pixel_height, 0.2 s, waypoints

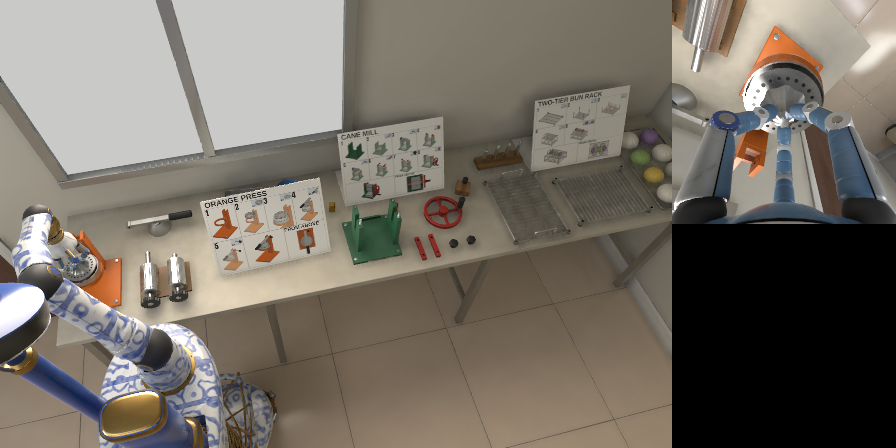R -845 1411 814, -1 100 0, -95 -1 -31, 18, tips 0 -17 146, 15 8 146, -15 9 146. Base. Camera 1621, 0 83 57, 100 0 0

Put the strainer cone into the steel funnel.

R075262206500500500485t500515493i481491489m519488488 B500500500
